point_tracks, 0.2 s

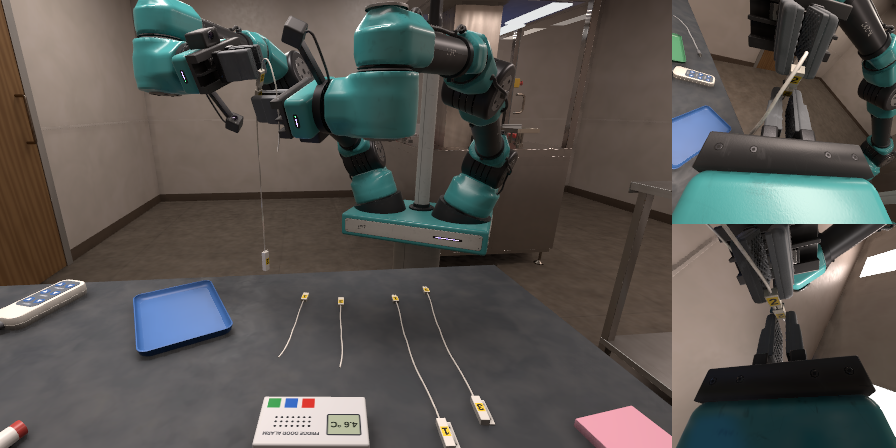R -118 -225 503, 87 15 -47, 45 -60 66, 9. L -104 -175 539, -87 -16 46, 46 -61 65, 9. Camera 323, 0 -95 -31
0: (191.2, 66.4, 0.559)
1: (243.7, 64.6, 0.493)
2: (256.2, 58.3, 0.512)
10: (335.1, 106.0, 0.483)
11: (270.6, 101.9, 0.548)
12: (259.4, 109.5, 0.529)

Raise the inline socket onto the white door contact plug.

0: (191.0, 66.9, 0.559)
1: (245.5, 64.5, 0.497)
2: (254.3, 60.1, 0.510)
10: (336.1, 103.7, 0.480)
11: (269.5, 100.7, 0.542)
12: (261.6, 106.0, 0.529)
